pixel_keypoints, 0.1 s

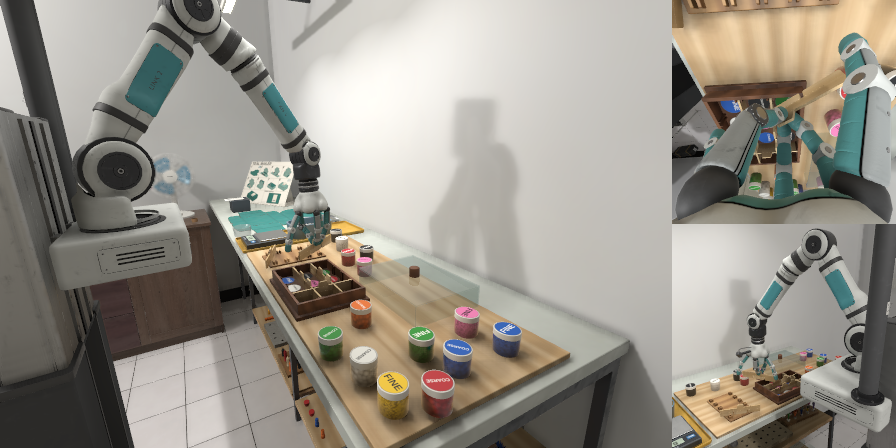R -64 48 966, 10 97 22, 85 4 -53, 1, tips 0 -6 145, 89 -29 145, 6 8 147, -5 8 147, -89 -29 145. Base. Camera 1264, -4 -97 -25

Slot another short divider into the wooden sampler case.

R473468466474527470482529459t500522484i500500500m487482486r514480484l500500500
